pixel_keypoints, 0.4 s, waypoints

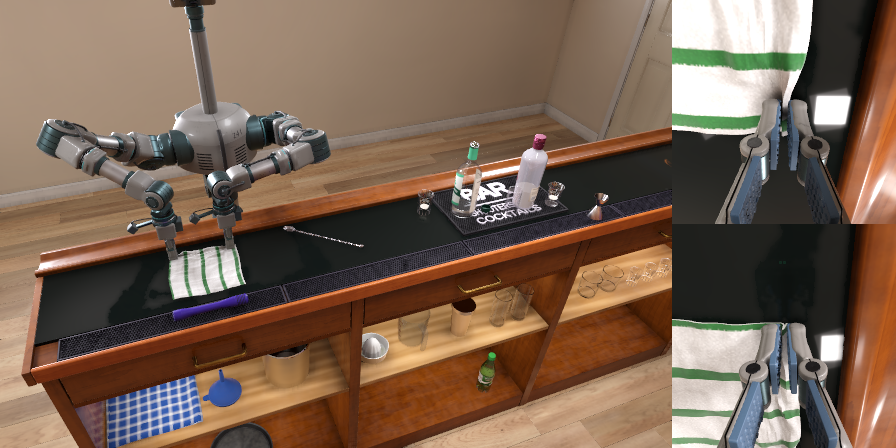R -504 93 1567, -1 80 60, -30 -57 76, 4. L -337 61 1610, 0 80 60, -30 -57 76, 5. Base. Camera 1045, 0 -79 -61

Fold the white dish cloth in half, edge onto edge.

R329500499337551498337541502 L390484499393528497394532502 B500500500
